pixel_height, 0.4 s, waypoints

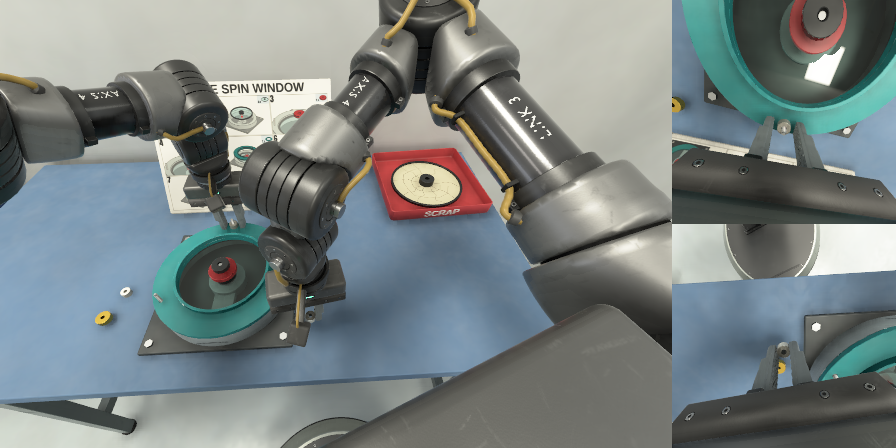R -45 471 213, -1 100 0, -97 -1 -22, 16. L -226 460 418, 1 100 0, -100 0 -10, 29. Base. Camera 528, 0 74 67, 100 0 0

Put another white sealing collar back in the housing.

R277284112500447500484 L230216083500500500500 B500500500
